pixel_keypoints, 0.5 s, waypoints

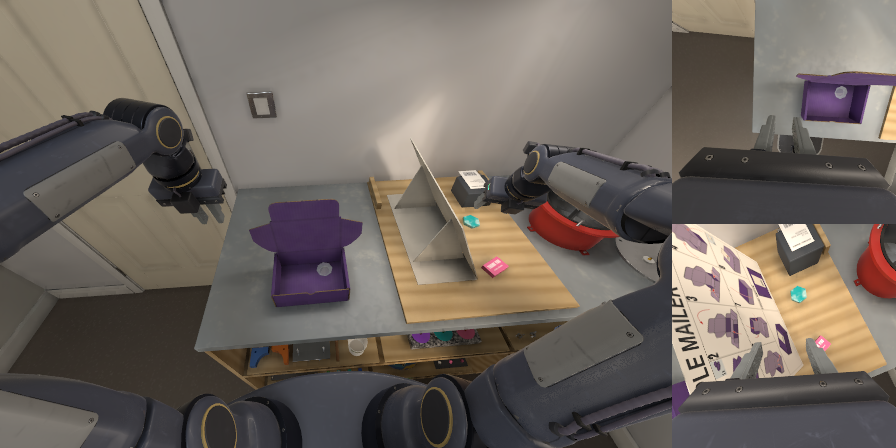R 412 -46 657, 11 26 96, 97 18 -16, 62. L -267 -15 537, -1 53 85, 100 -6 5, 24. Base. Head -4 48. Camera 716, 0 -67 -74

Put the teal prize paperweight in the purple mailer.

R663464798632478750658485753 L348431500386487500365489500 B500500500
